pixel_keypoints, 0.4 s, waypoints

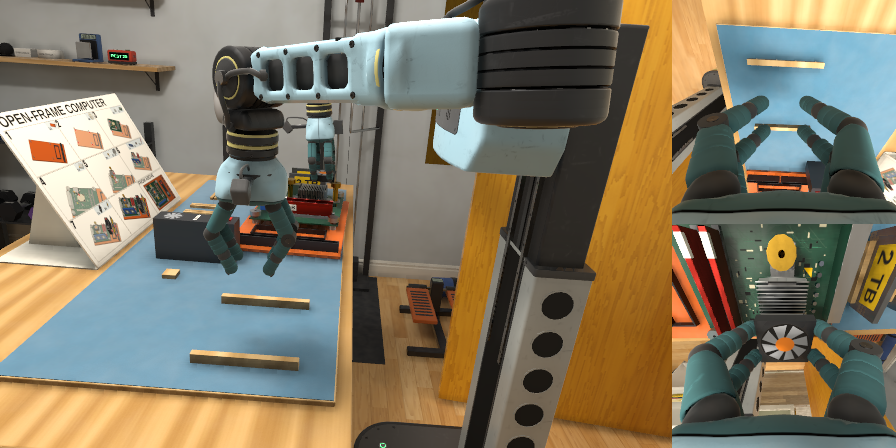R -31 -125 1124, 5 93 35, 7 -35 93, 52, tips 19 -33 130, 19 35 131, -19 35 131, -19 -33 131. L -106 44 593, -6 93 35, -100 -6 -2, 31, tips 19 24 131, 19 -23 131, -19 -24 131, -19 24 131. Base. Camera 396, 6 -93 -35

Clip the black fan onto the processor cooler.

R483348500486427505489418493t500530490i500451478m500453479r500545480 L416413500395547500438551500t500499500i500500500m500500500r500500500 B500500500
